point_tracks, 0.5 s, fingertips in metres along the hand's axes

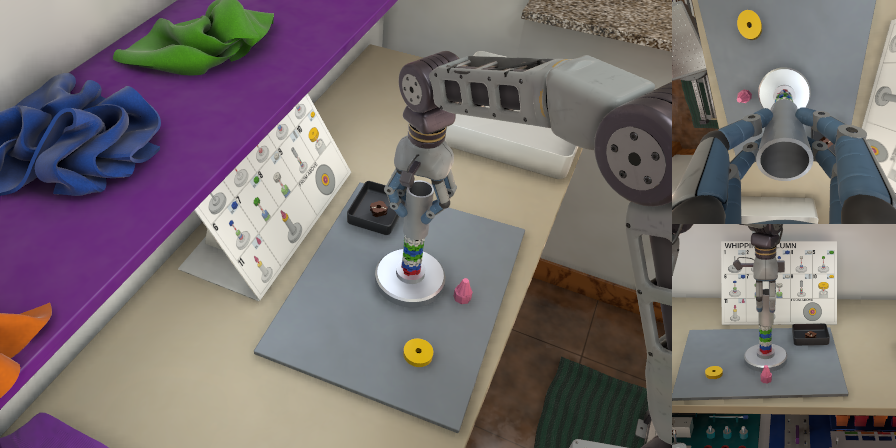R 144 -30 1123, 1 72 70, -91 -29 30, 24, tips 19 -19 146, 18 21 146, -18 23 146, -18 -21 147. Base. Camera 1821, -1 -71 -71
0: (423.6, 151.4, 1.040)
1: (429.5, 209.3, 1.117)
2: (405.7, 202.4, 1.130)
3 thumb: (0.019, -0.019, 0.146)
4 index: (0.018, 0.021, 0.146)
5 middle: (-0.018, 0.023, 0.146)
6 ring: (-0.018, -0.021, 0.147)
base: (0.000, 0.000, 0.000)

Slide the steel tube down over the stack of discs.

0: (423.1, 155.0, 1.046)
1: (425.2, 209.6, 1.128)
2: (408.9, 207.8, 1.131)
3 thumb: (0.017, -0.008, 0.142)
4 index: (0.021, 0.007, 0.142)
5 middle: (-0.016, 0.006, 0.140)
6 ring: (-0.015, -0.006, 0.142)
